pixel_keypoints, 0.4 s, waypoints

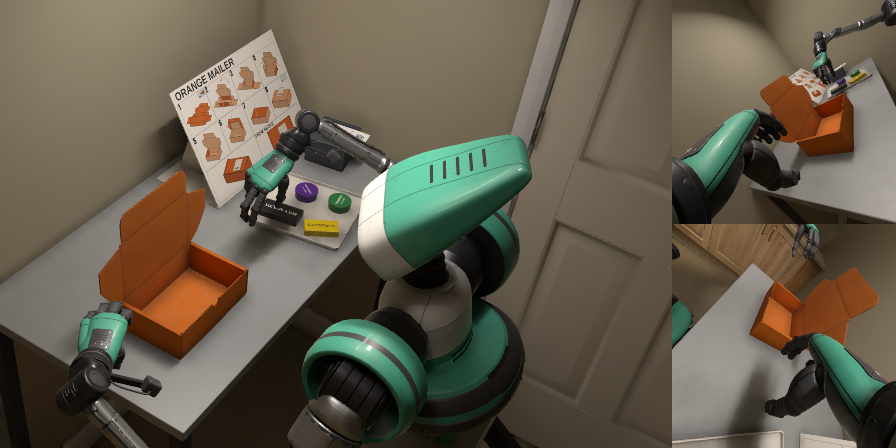R -158 -28 1945, -21 75 62, -63 38 -68, 77, tips 15 1 124, 23 93 125, 6 93 125, -10 40 66, -21 39 60. L -381 206 1558, -8 25 96, -8 96 -26, 57, tips 14 -11 124, 21 -83 125, 4 -83 125, -12 -84 121, -27 -86 109. Base. Camera 2158, 12 -76 -64

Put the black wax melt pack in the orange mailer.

R460383568455425567440455568t500502501i500499500m500500500r500500500l500500500 L275658500t500500500i500499500m500500500l500500500 B500500500
